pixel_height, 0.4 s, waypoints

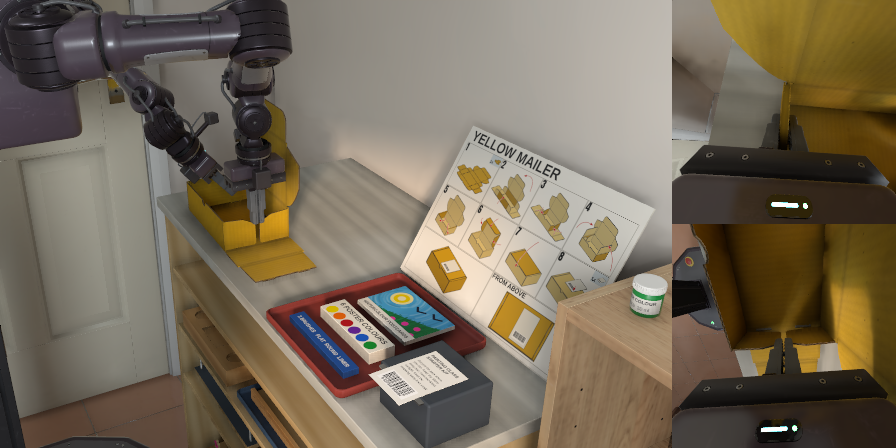R -156 683 1441, 1 100 1, 88 -1 47, 2. L -237 710 1650, 58 76 30, 47 -1 -88, 11. Base. Camera 748, 0 44 90, 100 0 0

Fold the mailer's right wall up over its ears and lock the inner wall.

R256219058500500501505 L229186040500500501495 B500500500
